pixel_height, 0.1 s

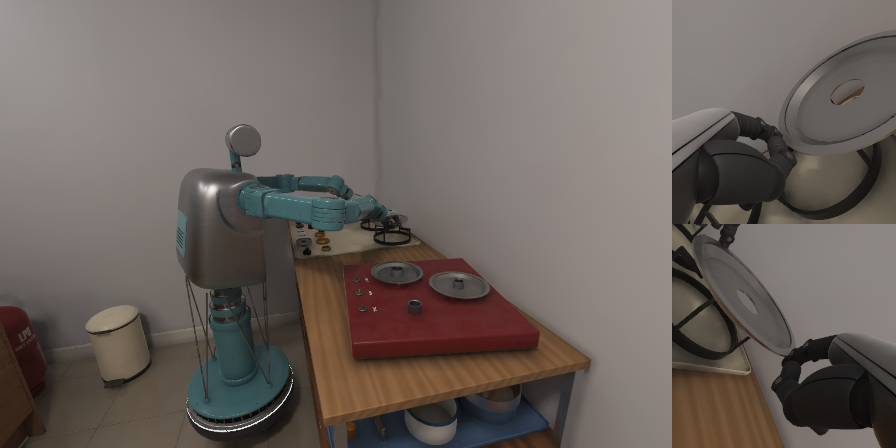R 221 416 1203, 36 92 13, 60 -34 73, 0, tips 32 78 95, 29 110 121, 5 40 64. L 122 409 1413, 19 98 0, -91 18 -38, 0, tips 33 -78 95, 28 -110 122, 5 -40 64. Base. Camera 529, -1 29 96, 100 5 0

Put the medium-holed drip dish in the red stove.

R394232114500498500500t500500500i505505498m500500500 L366218121500502500500t500500500i505499499m500501500 B497483446
